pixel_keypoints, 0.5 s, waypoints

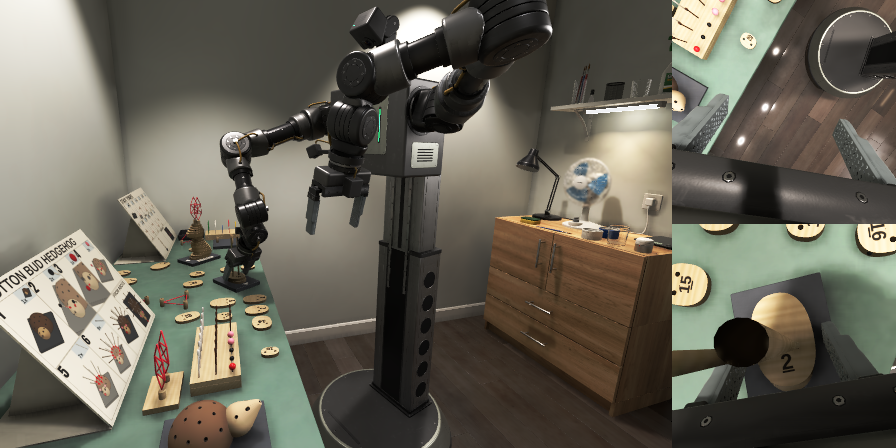R -354 176 1225, -43 75 51, 63 -15 76, 72. L -5 0 725, -17 90 41, 79 -12 60, 104. Base. Camera 480, 2 -98 -22

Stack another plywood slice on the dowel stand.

R410514496388559487408549493 L507417500 B500500500
